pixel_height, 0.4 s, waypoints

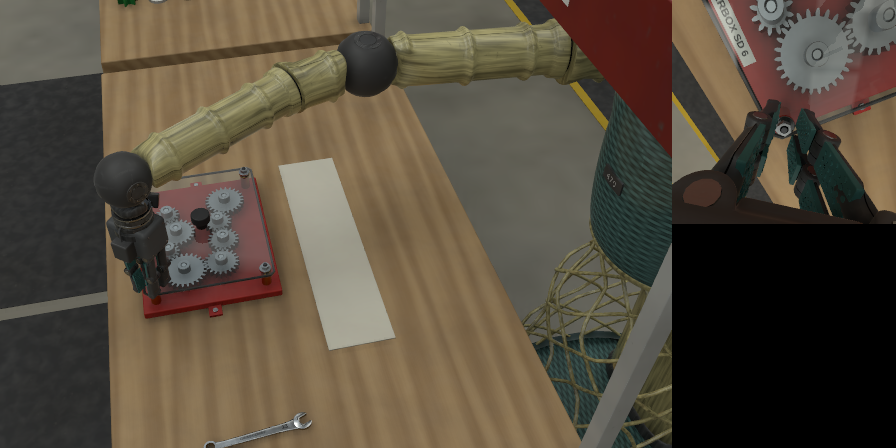R -319 1013 878, 2 100 0, 89 -2 -45, 20. Base. Camera 1090, 0 71 71, 100 0 0

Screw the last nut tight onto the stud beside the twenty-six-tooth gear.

R150279076499416501500 B500500500
